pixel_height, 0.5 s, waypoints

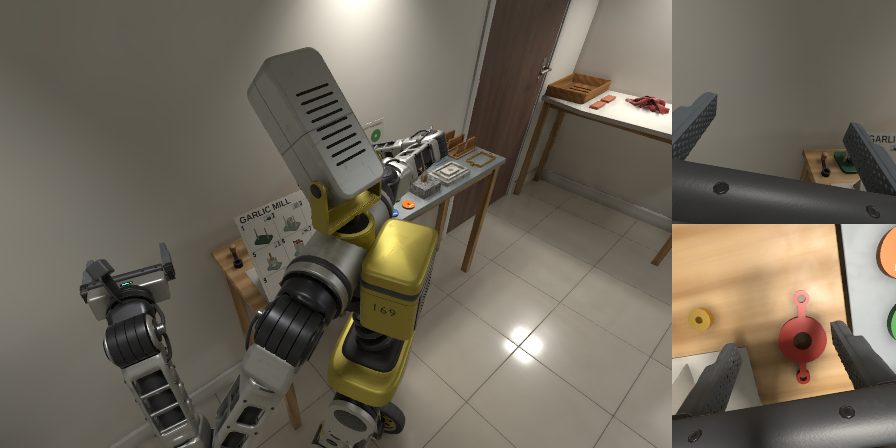R 25 815 1151, -11 98 14, 78 0 63, 78. L -404 459 477, -47 7 88, 88 8 46, 110. Base. Camera 898, -2 63 78, 100 3 0

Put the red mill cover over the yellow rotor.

R355206058507497506500 L128258439 B500500500
